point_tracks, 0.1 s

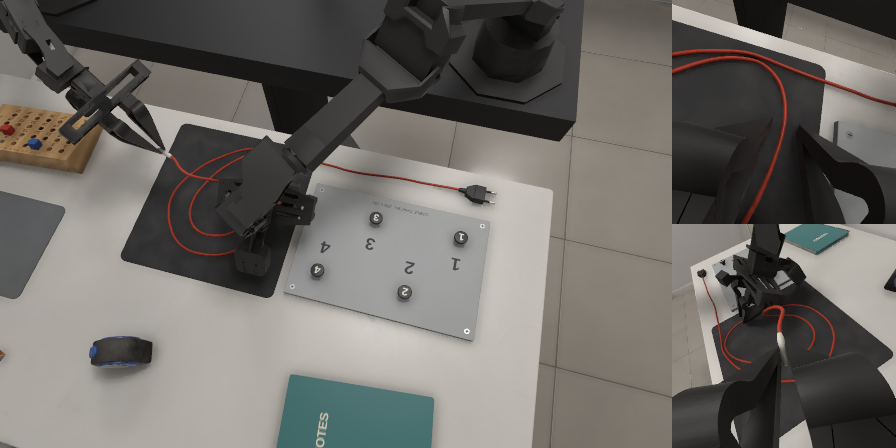R -274 -118 649, 63 65 42, -57 76 -31, 5. L -89 -61 733, 18 -25 95, 97 22 -13, 24. Camera 1467, -3 -37 -93
0: (86.9, 84.0, 0.599)
1: (161.7, 140.0, 0.653)
2: (150.0, 151.7, 0.646)
10: (259.4, 201.5, 0.619)
11: (296.0, 190.5, 0.730)
12: (271.7, 185.2, 0.736)

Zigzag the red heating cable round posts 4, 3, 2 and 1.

0: (86.8, 84.1, 0.599)
1: (160.3, 141.3, 0.652)
2: (151.2, 150.4, 0.646)
10: (258.6, 201.3, 0.619)
11: (290.6, 189.4, 0.731)
12: (274.8, 185.9, 0.735)
